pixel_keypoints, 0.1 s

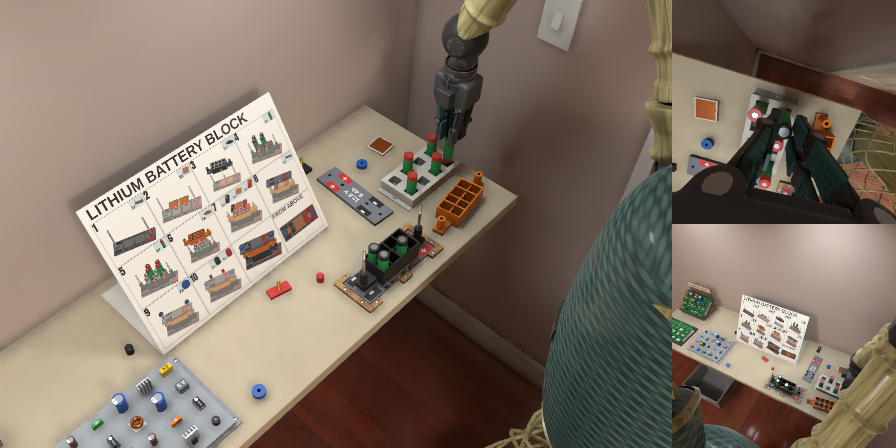R 240 -193 1513, 1 67 75, 72 52 -47, 17. Camera 1964, 0 -67 -75

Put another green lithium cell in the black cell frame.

R621264471608333471619342474
